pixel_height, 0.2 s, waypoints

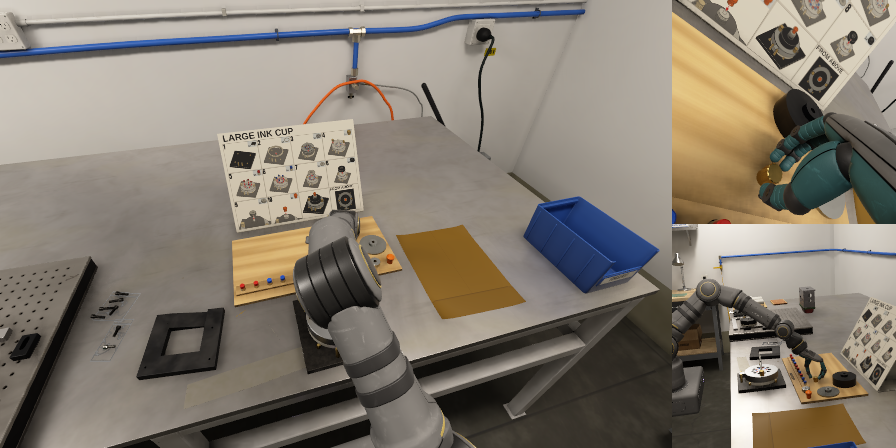R 16 628 620, 0 100 0, 12 0 99, 22, tips 12 22 104, 20 56 105, 6 56 105. Base. Camera 661, 0 65 76, 100 0 0

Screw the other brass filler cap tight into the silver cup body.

R340251028500500500493t500503500i500496500m500495500 B500500500
